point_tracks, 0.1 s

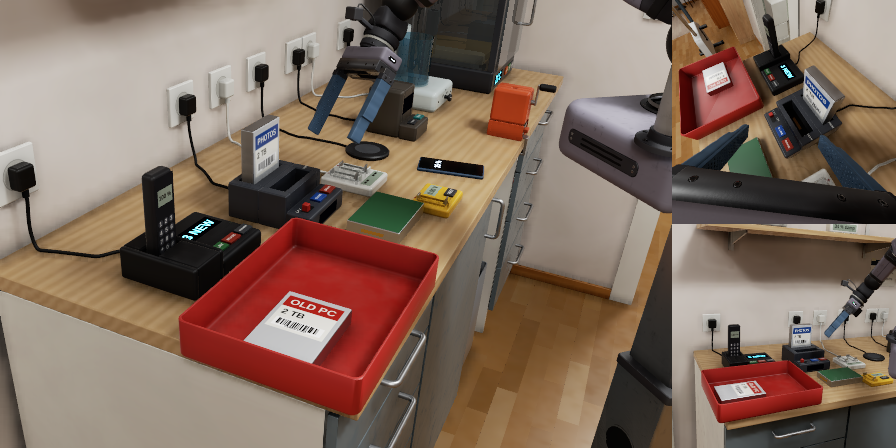R -2 -173 1270, -45 89 -5, -54 -22 81, 128. Camera 589, 6 -89 -46
0: (362.7, 72.7, 1.276)
1: (356.2, 134.5, 1.210)
2: (313.4, 125.5, 1.330)

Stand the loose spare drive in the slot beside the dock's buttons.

0: (375.5, 83.7, 1.297)
1: (375.7, 143.8, 1.227)
2: (322.3, 134.2, 1.333)
